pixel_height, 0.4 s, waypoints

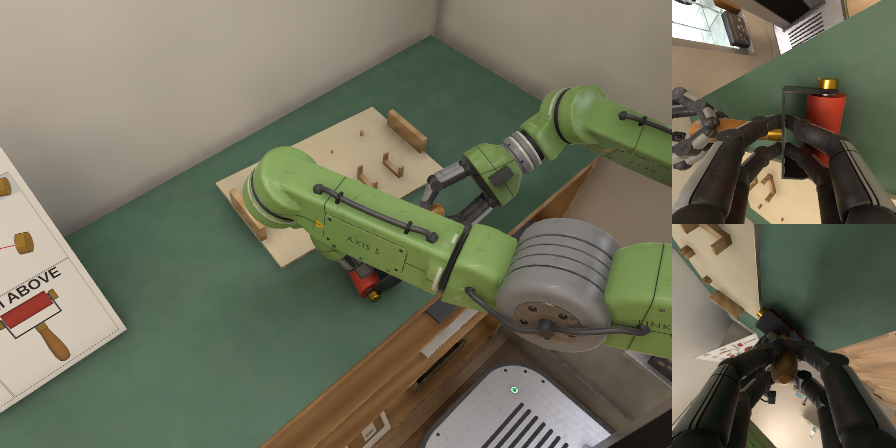R 148 625 485, -78 53 -33, 62 58 -53, 0, tips 19 -5 146, 18 6 146, -18 4 146, -18 -6 146. L 75 661 454, 51 83 24, -77 56 -31, 0, tips 18 6 146, 18 -7 145, -18 -6 146, -18 6 146. Base. Camera 712, 1 80 60, 100 -1 0

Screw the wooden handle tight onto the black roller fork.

R427217087435545472500t499522487i500468479m500470480r500532479 L377247052500500500500t500479488i500532478m500534476r500467478 B500500500
